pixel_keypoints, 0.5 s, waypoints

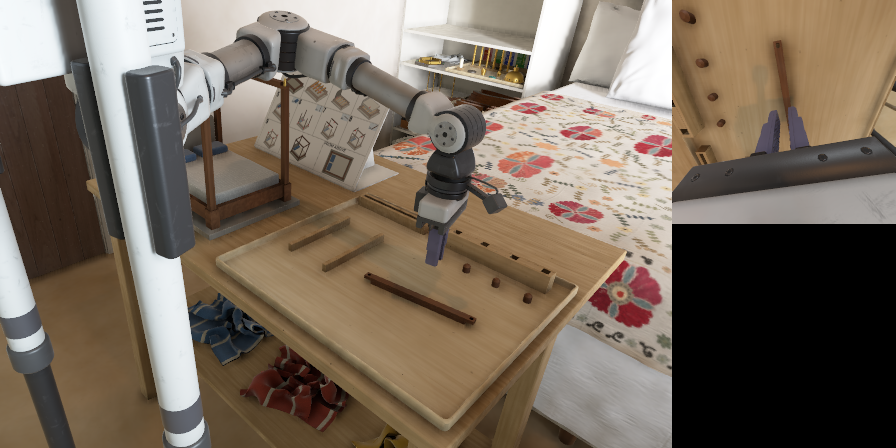R 169 53 858, -5 87 49, -51 40 -76, 13. Base. Camera 571, 5 -87 -49

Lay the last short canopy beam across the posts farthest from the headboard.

R622470485617554492605573480 B500500500
